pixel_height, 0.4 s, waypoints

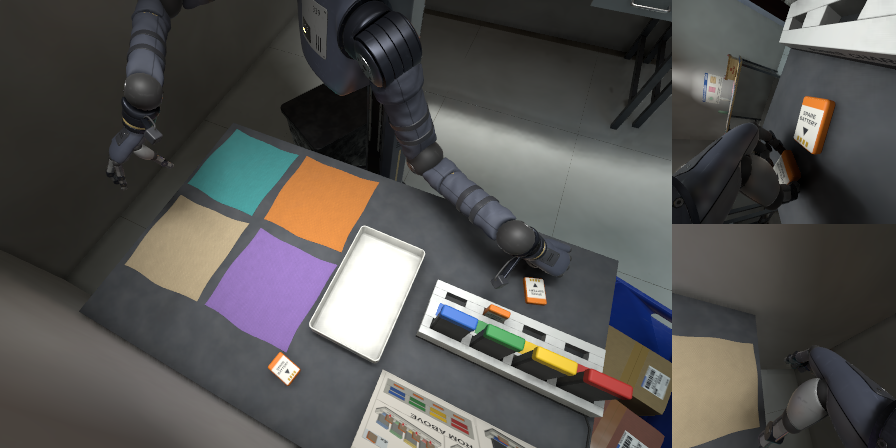R -513 691 531, 0 100 0, -88 0 -48, 96, tips 15 -12 123, 21 106 124, 4 106 125, -13 107 122, -28 104 102. L 468 876 351, 27 87 42, -84 0 54, 25, tips 15 -19 124, 16 -74 125, 6 -44 66, -10 -41 58, -21 -40 53. Base. Camera 891, -5 88 48, 100 6 0

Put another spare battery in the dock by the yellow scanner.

R145174200 L548255056493499504485t501482497i502519496m500499496r499499498l500499499 B500500500
